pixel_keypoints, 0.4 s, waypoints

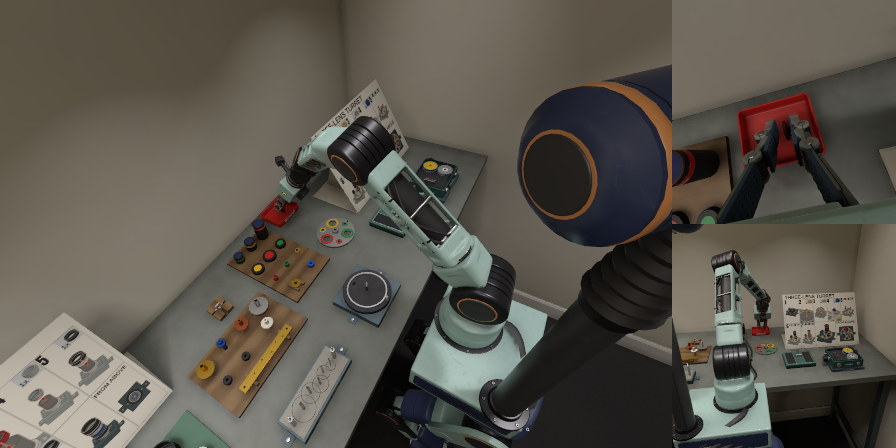R -190 -68 1126, -39 36 84, 53 -66 53, 18. Base. Camera 809, -10 -67 -74

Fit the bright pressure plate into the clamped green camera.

R453441481437470478447457484 B500500500
